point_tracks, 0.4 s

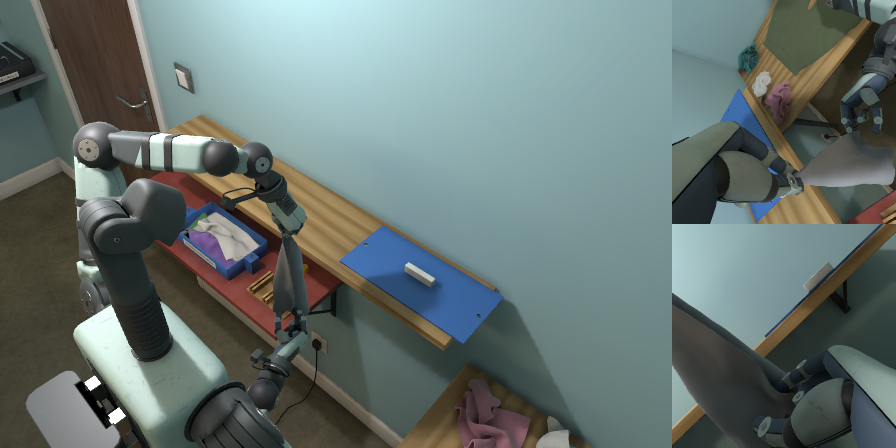R -114 214 1274, -29 -74 61, 96 -19 21, 16, tips 13 19 104, 13 59 105, 5 37 63, -9 34 56. L -110 20 1159, -14 44 89, -81 -57 15, 0, tips 10 -36 105, 14 -43 105, 5 -38 53, -8 -36 47. Base. Camera 2116, 1 -73 -69
0: (299.5, 358.1, 1.201)
1: (279.7, 314.8, 1.270)
2: (294.4, 311.3, 1.278)
3: (0.013, 0.019, 0.104)
4: (0.013, 0.059, 0.105)
5: (0.005, 0.037, 0.063)
6: (-0.009, 0.034, 0.056)
10: (287.9, 206.2, 1.053)
11: (280.5, 229.6, 1.161)
12: (287.8, 234.9, 1.158)
13: (0.010, -0.036, 0.105)
14: (0.014, -0.043, 0.105)
15: (0.005, -0.038, 0.053)
16: (-0.008, -0.036, 0.047)
base: (0.000, 0.000, 0.000)

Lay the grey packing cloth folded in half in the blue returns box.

0: (299.6, 358.2, 1.200)
1: (281.4, 314.5, 1.271)
2: (292.9, 311.8, 1.277)
3: (0.013, 0.024, 0.104)
4: (0.013, 0.054, 0.105)
5: (0.004, 0.037, 0.062)
6: (-0.009, 0.033, 0.056)
10: (288.0, 206.3, 1.053)
11: (280.5, 229.6, 1.161)
12: (287.9, 235.0, 1.158)
13: (0.014, -0.054, 0.098)
14: (0.018, -0.025, 0.097)
